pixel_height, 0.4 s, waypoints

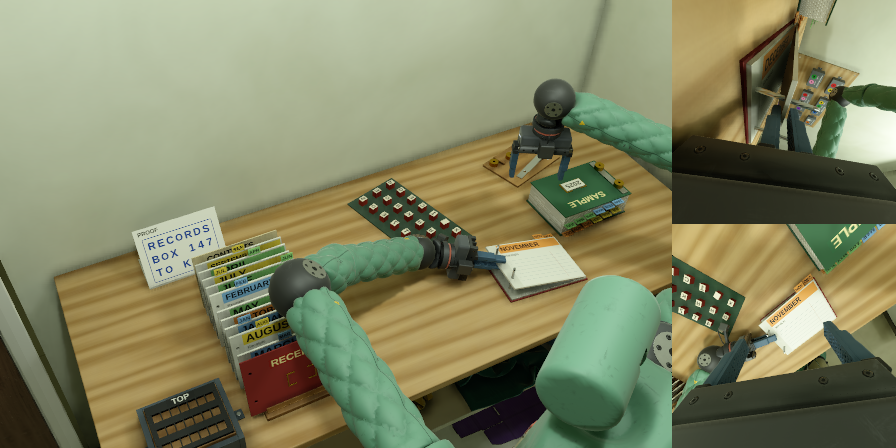R 468 1130 1331, 0 100 0, 100 0 -9, 102. L 397 1340 1237, 99 17 -1, 17 -98 6, 11. Base. Camera 1388, 0 70 72, 100 1 0

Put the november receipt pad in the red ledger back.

R535172258 L498261048500500500537 B500500500
